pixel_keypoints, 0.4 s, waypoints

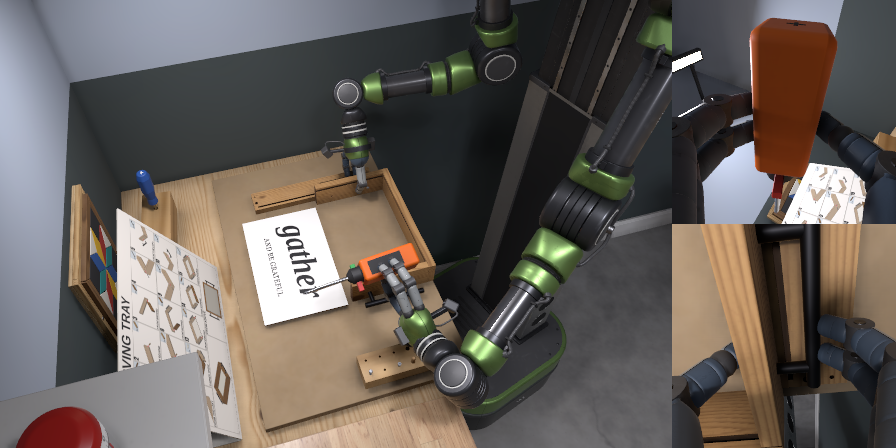R 50 -113 1458, 1 63 77, -28 -74 61, 44, tips 0 -30 145, 12 32 146, -12 32 146. L 92 84 1034, -47 -87 16, -14 25 96, 35, tips 0 28 145, 12 -25 145, -12 -24 145. Base. Camera 1951, -3 -64 -77

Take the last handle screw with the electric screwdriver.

R519386503522447505516427499t500527492i500474493m500473492 L591641517545568486550570498t500462482i500527490m500529488 B500500500
